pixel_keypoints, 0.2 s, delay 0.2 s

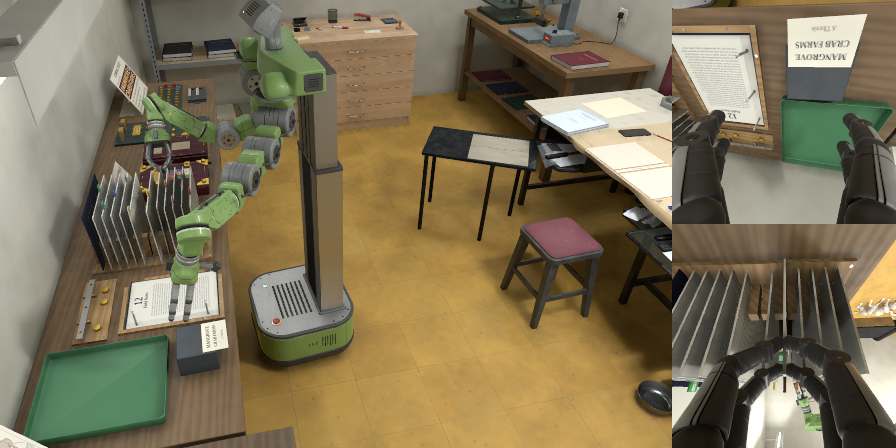R -659 -209 2026, 16 98 -15, 98 -13 17, 0, tips 18 -6 146, 18 6 146, -18 8 146, -18 -8 146. L -426 193 1466, -31 71 63, 18 69 -70, 126, tips 18 74 147, 18 -74 147, -18 -74 147, -18 74 147. Base. Camera 1208, -1 -81 -58

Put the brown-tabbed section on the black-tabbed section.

R322366509322412509330410509t500501499i500498499m500495498r500505498 L350560500343636500344574500r500500500 B500500500
